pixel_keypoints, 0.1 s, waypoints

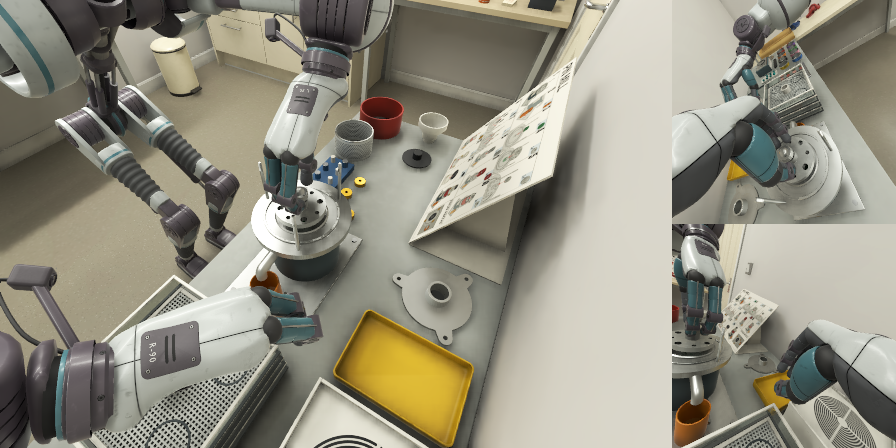R -64 123 364, 36 30 88, 89 -39 -23, 15, tips 21 40 153, 30 76 154, 6 75 154. L -59 -59 501, 0 64 77, 34 -72 60, 36, tips 22 -30 153, 34 -86 155, 9 -87 154. Base. Camera 540, 1 -63 -77

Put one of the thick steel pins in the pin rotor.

R372651499432660499457647500t499500499i500500500m500500500 L454330475469419477455450482t500500500i500499500m500500500 B500500500
